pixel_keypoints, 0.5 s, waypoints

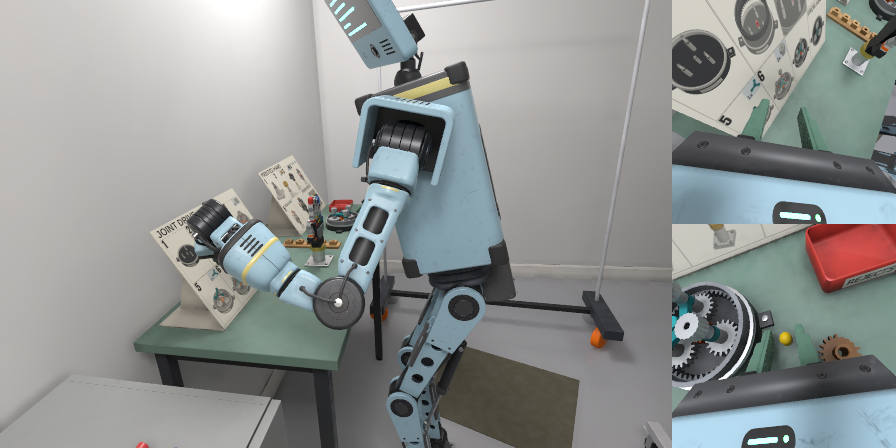R 95 -49 1746, -63 64 44, 30 -32 90, 30. L -267 88 971, -6 45 89, 98 -12 13, 41. Base. Camera 1354, -7 -94 -33

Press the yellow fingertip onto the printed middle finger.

R537458501519486509520484494 L384521500 B500500500
